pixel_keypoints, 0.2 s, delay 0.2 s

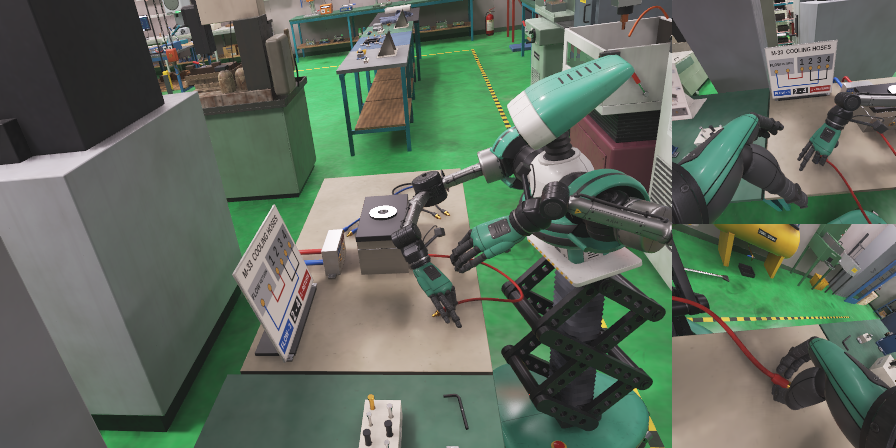R 289 229 1379, 17 87 47, 54 32 -78, 18, tips 16 31 124, 22 64 125, 4 64 126, -17 140 102, -39 123 85. L 322 64 1135, 7 54 84, 99 -16 2, 96, tips 15 12 123, 21 -106 124, 4 -106 125, -13 -107 122, -28 -104 102. Base. Camera 880, -14 -88 -45

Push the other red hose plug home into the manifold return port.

R602570500602622495608627505t503522496i499494500m500494501r500504496l500499500 L652498500 B500500500
